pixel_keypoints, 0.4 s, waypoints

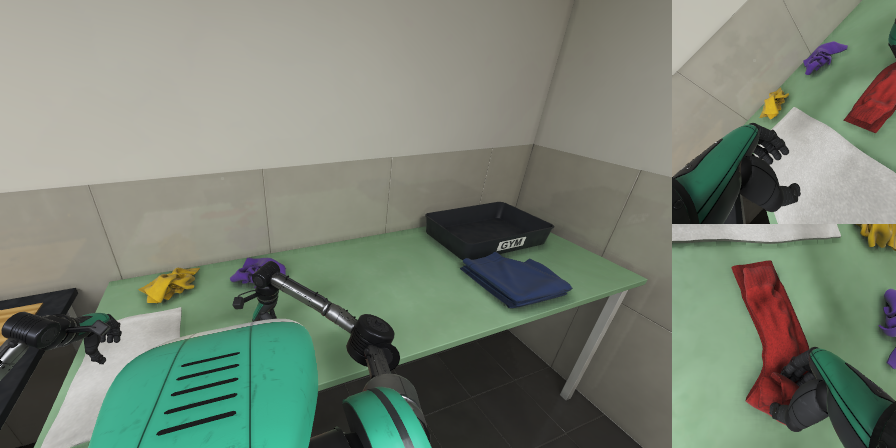R -187 347 948, 45 89 9, -68 27 68, 30, tips 15 24 125, 21 69 126, 4 70 125, -13 70 122, -28 70 110. L -563 307 773, -2 85 52, 9 52 -85, 44, tips 15 -17 124, 21 -76 125, 4 -76 125, -13 -76 122, -28 -79 109. Base. Camera 774, 1 -89 -45

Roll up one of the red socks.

R419612491434665526421656525t500498500i500502500m500502500r500502500l501504499 L254633500265703496280665504t500500500m500501500l500500500 B500500500
